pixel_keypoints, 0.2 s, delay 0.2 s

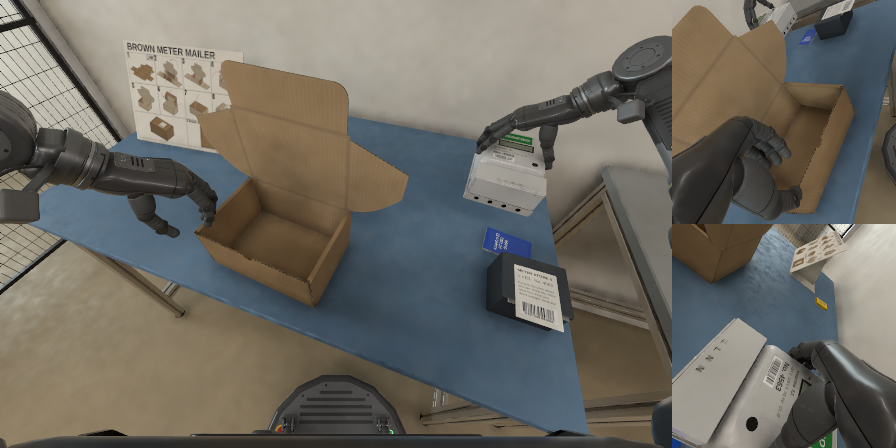R 389 -151 584, -2 62 79, -90 -35 25, 96, tips 17 -28 116, 22 111 122, 4 110 124, -12 110 120, -28 105 101. L -238 1 423, 0 63 78, -87 39 -31, 35, tips 15 -22 124, 21 -72 125, 4 -72 125, -13 -72 122, -28 -75 109. Base. Head 0 50. Camera 1403, 0 -62 -78

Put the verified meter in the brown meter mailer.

R706319500699409500644387500t493524507i500472506m501482502r501486503 L313410503335509501373488504t500500500i500499500m500499500r500500500l501501499 B475610388
